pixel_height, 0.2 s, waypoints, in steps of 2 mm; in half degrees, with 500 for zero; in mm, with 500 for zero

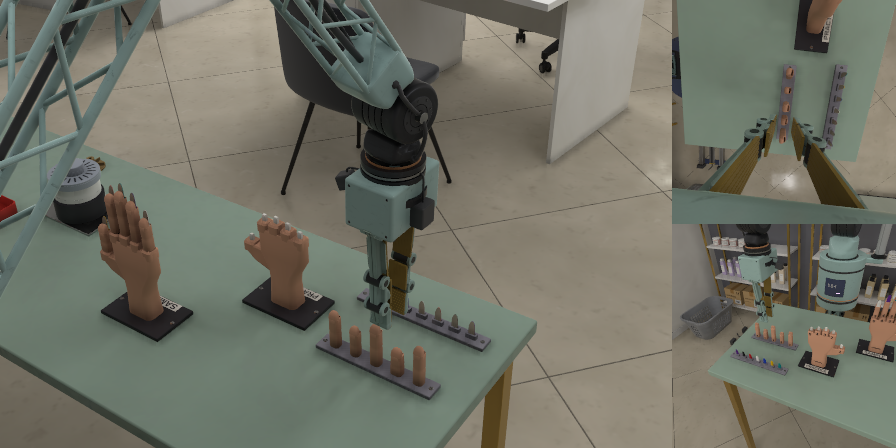R 51 888 1086, -2 100 0, 61 1 79, 32. Camera 1869, -2 56 83, 100 3 0

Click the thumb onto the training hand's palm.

R396332465500497498500
